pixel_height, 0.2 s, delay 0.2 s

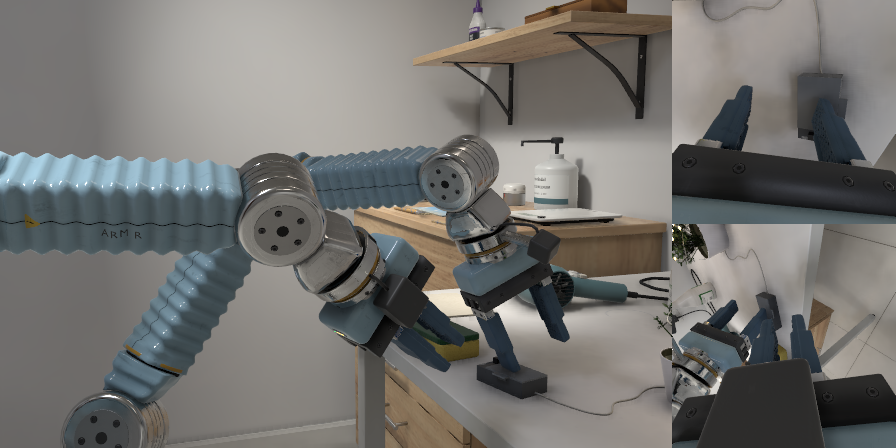R 97 197 616, 65 64 41, -54 77 -34, 17. L 228 241 755, 41 91 6, -87 41 -27, 61. Camera 290, 0 13 99, 100 1 0

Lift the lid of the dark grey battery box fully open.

R439345092 L511333057466497506500
